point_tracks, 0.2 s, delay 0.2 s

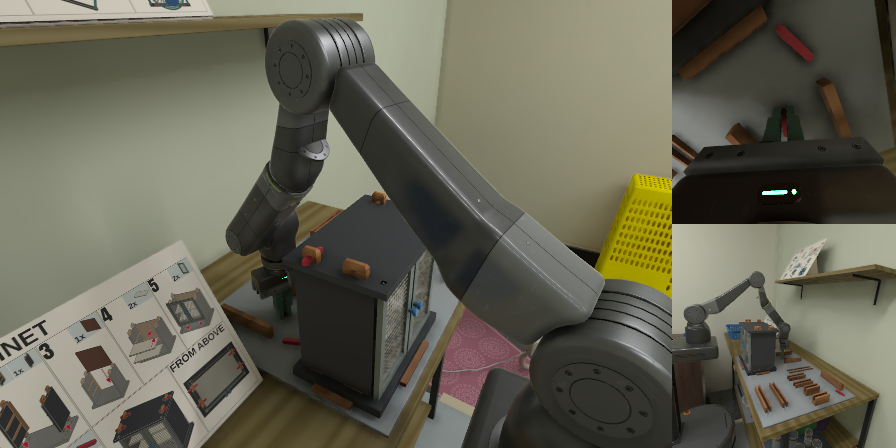R -116 194 883, 2 88 47, -83 28 -49, 7. Base. Camera 614, -2 -88 -48
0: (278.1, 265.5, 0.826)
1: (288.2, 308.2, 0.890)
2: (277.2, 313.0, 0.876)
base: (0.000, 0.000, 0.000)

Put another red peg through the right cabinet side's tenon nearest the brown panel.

0: (277.5, 252.6, 0.811)
1: (286.3, 297.4, 0.873)
2: (277.9, 300.7, 0.864)
